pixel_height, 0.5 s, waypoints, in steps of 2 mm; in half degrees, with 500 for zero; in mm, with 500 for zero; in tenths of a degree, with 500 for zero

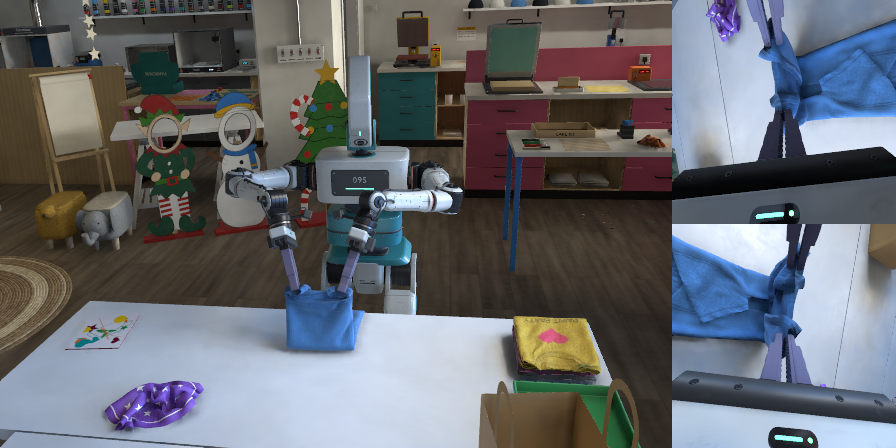R -148 782 1580, 21 83 -52, -14 -50 -85, 7. L -14 782 1558, -36 83 -43, 14 50 86, 5. Base. Camera 1725, -1 35 94, 100 4 0

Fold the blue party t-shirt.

R299282462488501501499 L345284461489501502495
